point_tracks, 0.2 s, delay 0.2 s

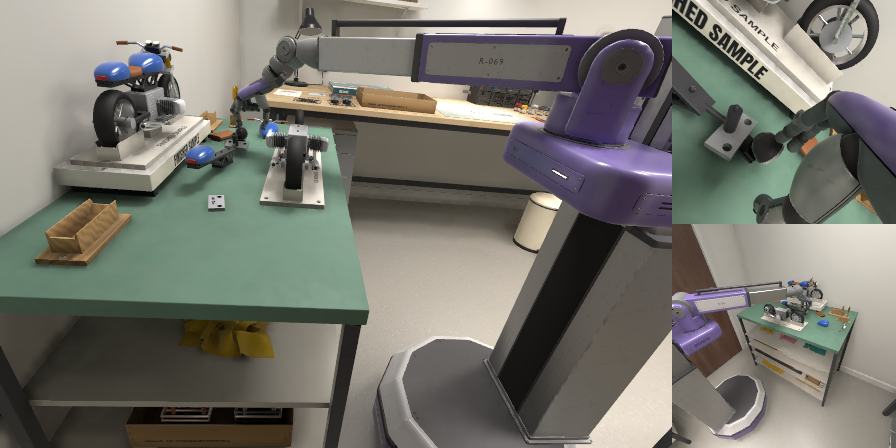R -250 -294 1019, -11 82 56, -99 -11 -4, 54, tips 15 13 122, 23 82 123, 7 81 123, -9 31 78, -18 32 70. Base. Camera 1201, 11 -87 -48
0: (248.6, 79.7, 0.952)
1: (262.5, 124.3, 1.020)
2: (237.1, 121.3, 1.018)
3: (0.015, 0.013, 0.122)
4: (0.023, 0.082, 0.123)
5: (0.007, 0.081, 0.123)
6: (-0.009, 0.031, 0.078)
7: (-0.018, 0.032, 0.070)
base: (0.000, 0.000, 0.000)

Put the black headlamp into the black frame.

0: (246.4, 72.8, 0.921)
1: (262.1, 117.5, 1.001)
2: (235.9, 114.5, 0.998)
4: (0.023, 0.082, 0.124)
5: (0.006, 0.082, 0.123)
